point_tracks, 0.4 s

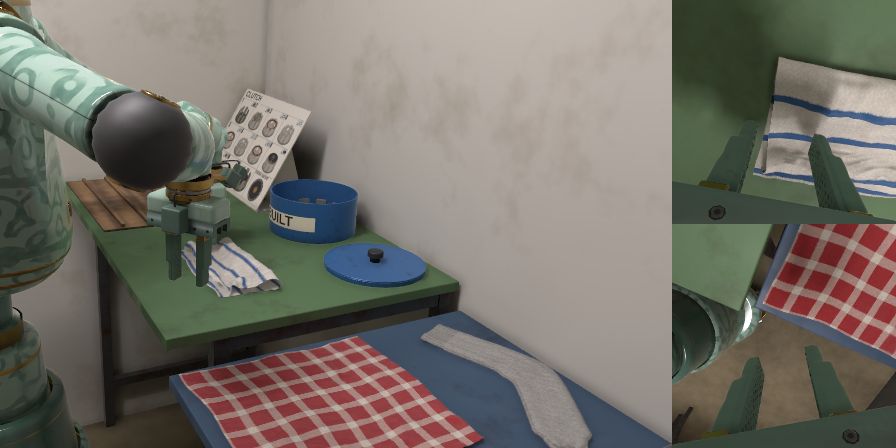R -218 74 983, -7 94 32, 93 18 -33, 36. L -278 25 1431, -5 96 28, 50 27 -82, 45. Base. Camera 537, 7 -94 -32
0: (187.7, 195.3, 0.944)
1: (171.6, 269.0, 0.992)
2: (204.1, 276.9, 0.973)
10: (205.6, 180.2, 1.397)
11: (211.1, 238.9, 1.404)
12: (200.9, 230.4, 1.457)
base: (0.000, 0.000, 0.000)

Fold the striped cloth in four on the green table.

0: (187.5, 195.2, 0.944)
1: (171.4, 268.9, 0.992)
2: (203.9, 276.7, 0.973)
10: (205.6, 191.5, 1.405)
11: (210.6, 249.1, 1.414)
12: (202.1, 242.0, 1.459)
